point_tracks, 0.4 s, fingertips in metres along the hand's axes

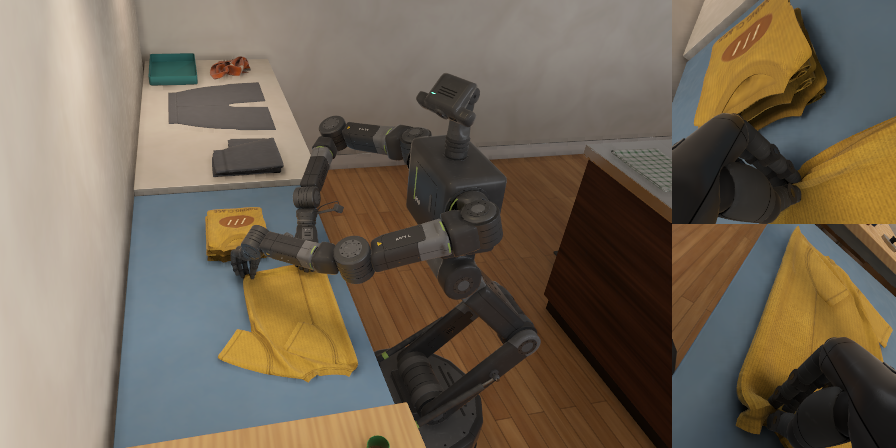R -81 137 1849, -6 83 55, 7 55 -83, 1, tips 14 36 125, 21 51 126, 3 52 126, -13 48 122, -28 49 110. L -264 153 1808, -6 83 55, 44 52 -74, 0, tips 15 -38 125, 22 -52 126, 5 -50 125, -12 -47 121, -28 -49 109. Base. Camera 1153, 6 -83 -55
0: (310.9, 235.2, 1.783)
1: (309.3, 264.2, 1.858)
2: (309.5, 268.2, 1.841)
3 thumb: (0.014, 0.036, 0.125)
4 index: (0.021, 0.051, 0.126)
5 middle: (0.003, 0.052, 0.126)
6 ring: (-0.013, 0.048, 0.122)
7 little: (-0.028, 0.049, 0.110)
10: (249.3, 240.8, 1.742)
11: (251.2, 274.2, 1.801)
12: (249.0, 270.5, 1.816)
13 thumb: (0.015, -0.038, 0.125)
14 index: (0.022, -0.052, 0.126)
15 middle: (0.005, -0.050, 0.125)
16 ring: (-0.012, -0.047, 0.121)
17 little: (-0.028, -0.049, 0.109)
base: (0.000, 0.000, 0.000)

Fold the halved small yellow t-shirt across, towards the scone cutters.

0: (311.0, 233.5, 1.776)
1: (309.4, 262.8, 1.850)
2: (309.6, 266.6, 1.834)
3 thumb: (0.020, 0.078, 0.103)
4 index: (0.018, 0.028, 0.115)
5 middle: (0.005, 0.041, 0.119)
6 ring: (-0.012, 0.047, 0.122)
7 little: (-0.027, 0.049, 0.109)
10: (249.4, 239.6, 1.735)
11: (251.3, 273.2, 1.793)
12: (249.2, 269.5, 1.808)
13 thumb: (0.020, -0.079, 0.102)
14 index: (0.018, -0.027, 0.114)
15 middle: (0.005, -0.041, 0.120)
16 ring: (-0.012, -0.047, 0.122)
